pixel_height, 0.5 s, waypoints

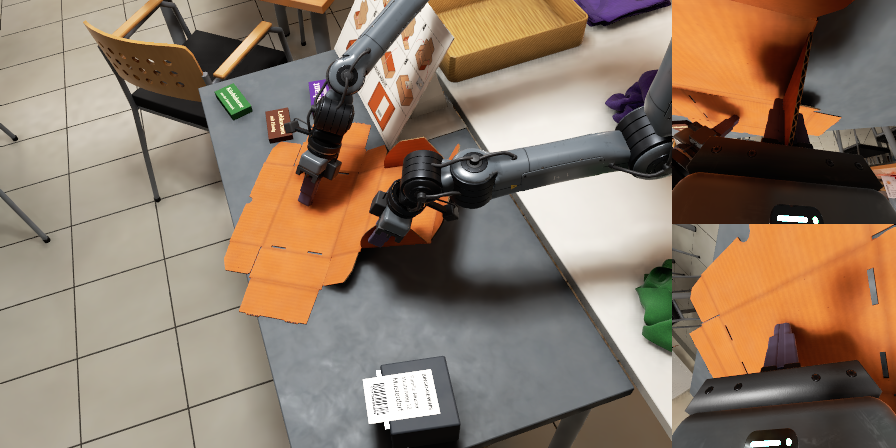R -184 1034 880, -40 88 -27, 38 42 83, 0. L -30 965 712, -41 91 11, -26 1 -97, 7. Base. Camera 1052, -9 79 61, 99 11 0

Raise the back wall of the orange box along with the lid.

R309200009500500497500 L342224107490498464493 B501499500
